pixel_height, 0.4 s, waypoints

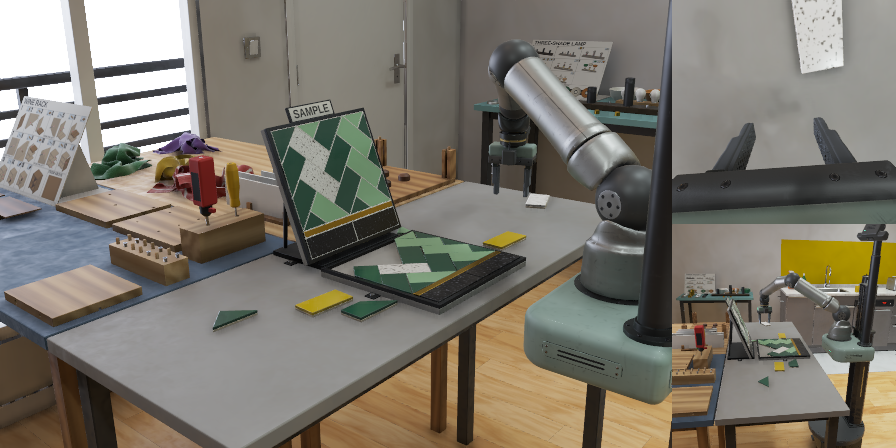R 432 523 1840, 0 100 0, 89 0 -45, 65. Base. Camera 581, -1 31 95, 100 3 0

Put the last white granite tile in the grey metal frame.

R534187046500491500500 B500500500
